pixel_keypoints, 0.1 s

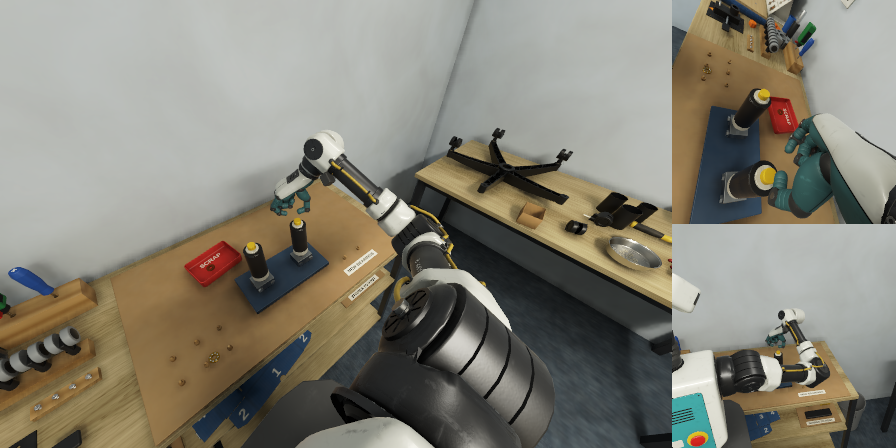R -126 -27 692, -3 72 70, -98 13 -18, 14, tips 17 26 106, 17 68 108, 6 44 74, -10 40 66, -21 39 60. Base. Head -51 42. Camera 701, 3 -72 -70

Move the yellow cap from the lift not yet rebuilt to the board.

R452433500464484501449486499t500500500i501500500m500500499r500500500l500501500 B501501486
